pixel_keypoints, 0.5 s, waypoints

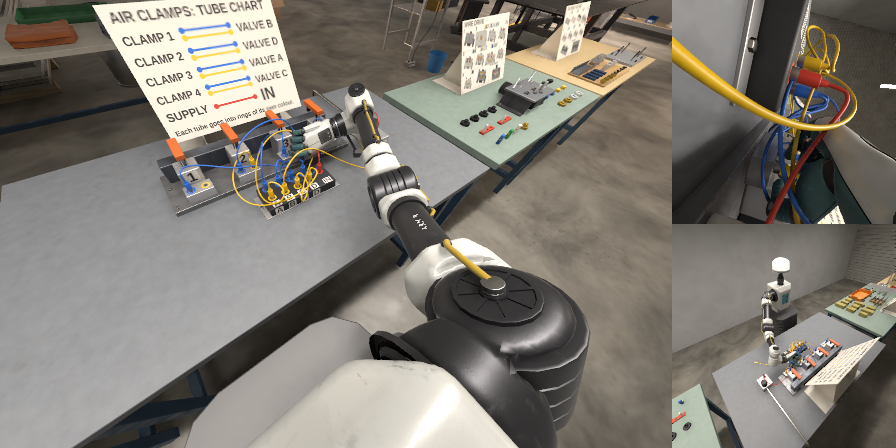R -137 -243 710, -86 -6 50, -39 70 -60, 15, tips 18 26 107, 17 68 107, 7 44 73, -10 40 65, -21 39 59. Base. Camera 503, 6 -57 -82

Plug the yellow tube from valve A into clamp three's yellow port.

R493376485462380483458386491t500501499i500499500m500500501r500500500l500500500 B500500500
